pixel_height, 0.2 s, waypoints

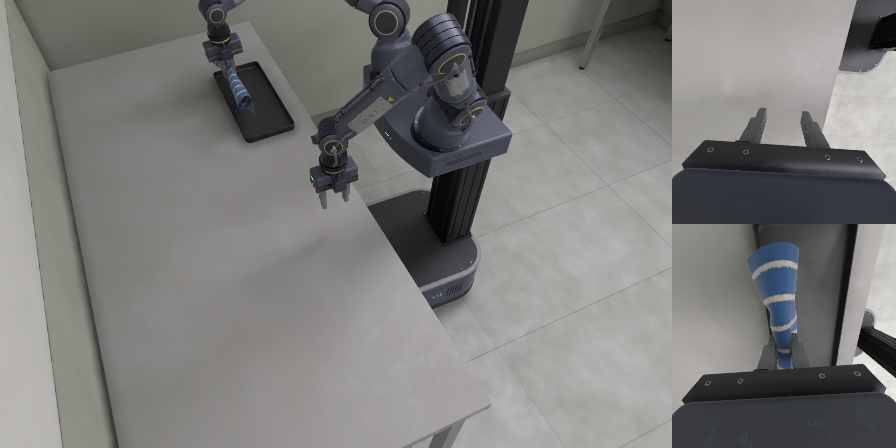R -362 1068 1458, 5 100 2, 91 -5 41, 17. L -20 1063 908, 0 100 0, 92 0 39, 50. Base. Camera 1195, -1 79 61, 100 2 0

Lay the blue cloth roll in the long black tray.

R230078101503500494496 L334199132500500500500 B500500500
